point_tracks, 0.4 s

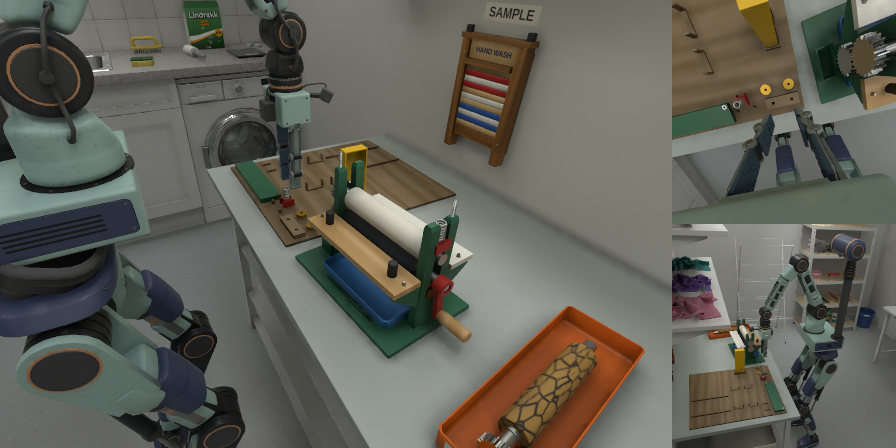R -100 -109 811, -2 83 56, 50 49 -72, 38. Base. Camera 519, 1 -83 -56
0: (286.5, 119.5, 0.745)
1: (284.2, 168.4, 0.832)
2: (295.1, 178.8, 0.790)
base: (0.000, 0.000, 0.000)

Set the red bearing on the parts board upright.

0: (280.8, 126.0, 0.838)
1: (279.5, 169.1, 0.927)
2: (288.8, 178.6, 0.885)
